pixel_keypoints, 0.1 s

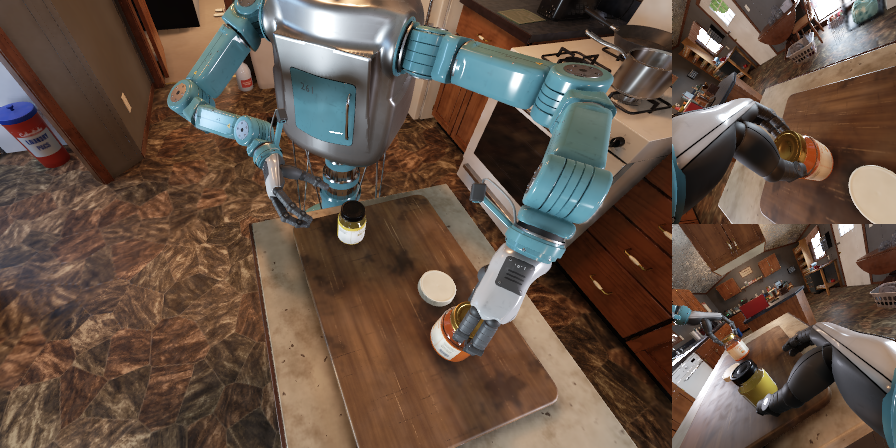R -44 -47 644, 88 47 10, -32 74 -59, 87, tips 15 -3 124, 21 98 125, 4 100 125. L 204 143 466, -2 62 78, 50 -67 55, 54, tips 17 -12 124, 23 -80 125, 4 -82 125. Camera 576, 2 -62 -79

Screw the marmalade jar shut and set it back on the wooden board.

R427424500487442497470491503t500501500i500499500m500498500 L667584502639609504625674499t499501500i500498500m500498500
